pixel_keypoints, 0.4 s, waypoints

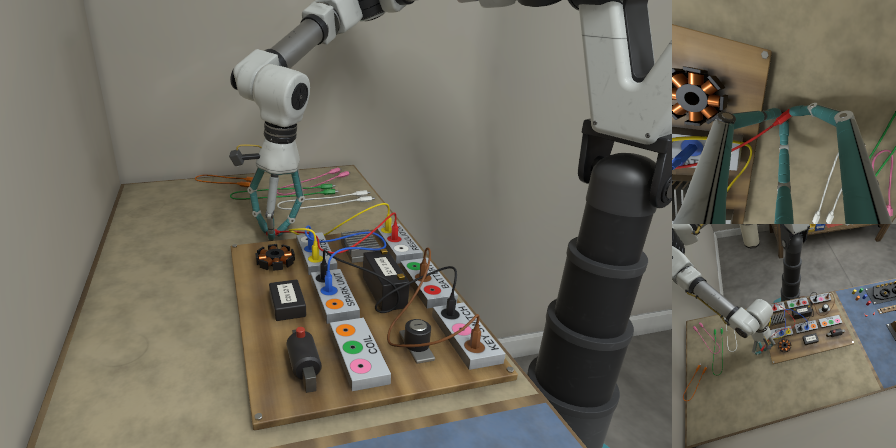R -129 15 1032, -13 85 51, 7 -51 86, 14, tips 0 -12 200, 15 8 198, -10 6 200. Base. Camera 474, 0 -90 -44

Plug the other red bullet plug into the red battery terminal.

R440421494436505500438497489t500503499i500501501m503498499 B500500500
